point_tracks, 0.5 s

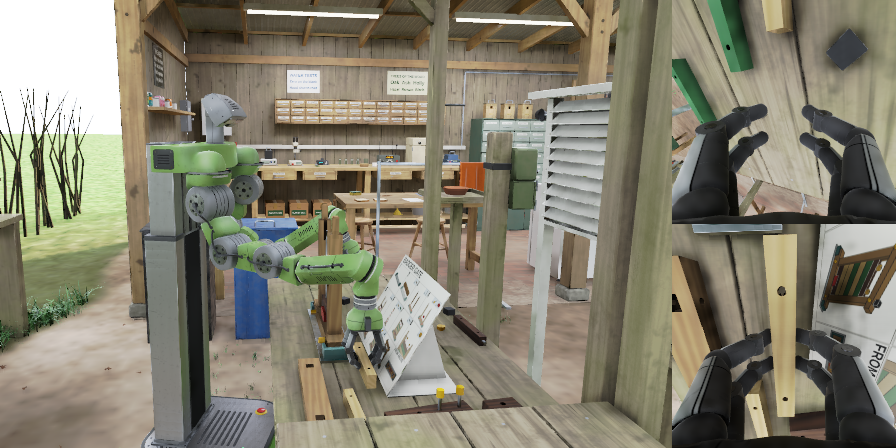R 73 359 1410, -1 98 18, 99 -1 14, 17, tips 19 -17 146, 18 17 146, -18 17 146, -18 -17 146. L 89 199 2109, 39 89 22, -91 35 20, 37, tips 19 27 146, 18 -27 146, -18 -27 146, -18 28 146. Base. Camera 1364, 1 -98 -18
0: (363.7, 316.3, 1.388)
1: (355.8, 360.1, 1.407)
2: (369.7, 359.4, 1.412)
3: (0.019, -0.017, 0.146)
4: (0.018, 0.017, 0.146)
5: (-0.018, 0.017, 0.146)
6: (-0.018, -0.017, 0.146)
10: (345.8, 246.7, 2.082)
11: (350.9, 276.1, 2.115)
12: (364.3, 271.2, 2.103)
13: (0.019, 0.027, 0.146)
14: (0.018, -0.027, 0.146)
15: (-0.018, -0.027, 0.146)
16: (-0.018, 0.028, 0.146)
base: (0.000, 0.000, 0.000)

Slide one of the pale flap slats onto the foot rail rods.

0: (364.1, 312.0, 1.386)
1: (358.8, 355.8, 1.406)
2: (367.2, 355.4, 1.409)
3: (0.019, 0.008, 0.133)
4: (0.018, -0.022, 0.124)
5: (-0.018, -0.022, 0.124)
6: (-0.018, 0.022, 0.124)
10: (345.8, 246.7, 2.082)
11: (350.8, 276.0, 2.115)
12: (364.3, 271.2, 2.103)
13: (0.019, 0.028, 0.146)
15: (-0.018, -0.028, 0.146)
